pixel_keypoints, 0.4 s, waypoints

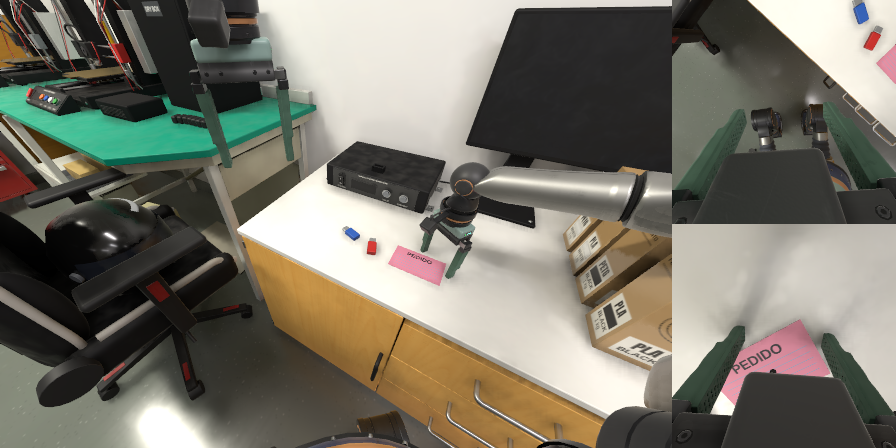R 253 90 589, 2 75 66, 41 60 -69, 80. L -117 -104 353, 0 75 66, 97 -16 18, 80. Camera 468, 0 -75 -66

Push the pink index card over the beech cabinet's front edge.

R605510464576541474607588463 L400251502
